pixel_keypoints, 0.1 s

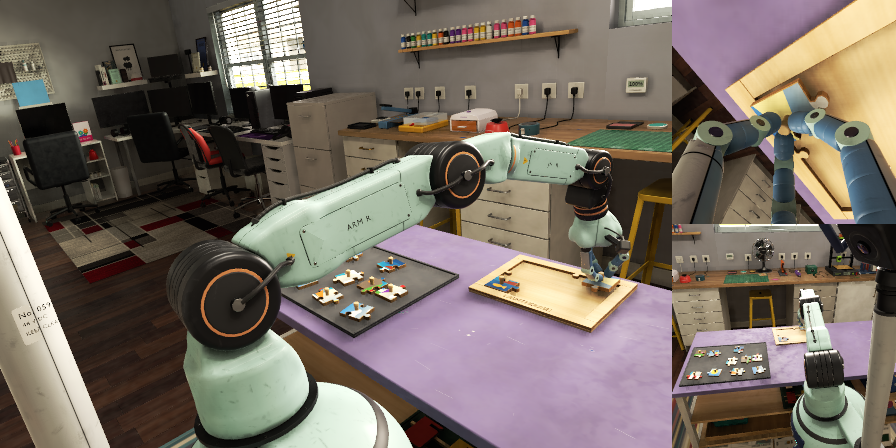R 561 102 1020, 36 83 42, -86 13 49, 8, tips 0 -12 146, 11 6 146, -10 6 146. Base. Camera 1379, -13 -93 -34

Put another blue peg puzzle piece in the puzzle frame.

R754502501768571503757573499t500504498i494497497m506497497 B500500500
